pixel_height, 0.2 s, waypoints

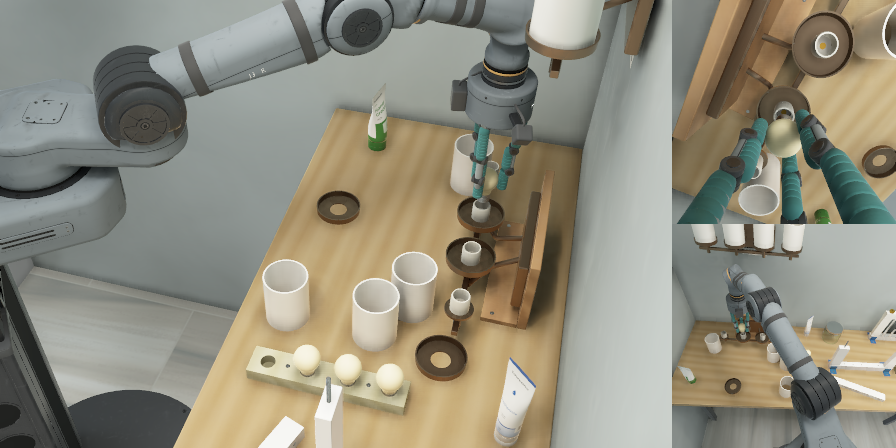R 237 865 987, 0 100 0, -57 0 -82, 37. Camera 1010, 0 70 72, 100 0 0

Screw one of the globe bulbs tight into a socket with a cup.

R484184136500500500497
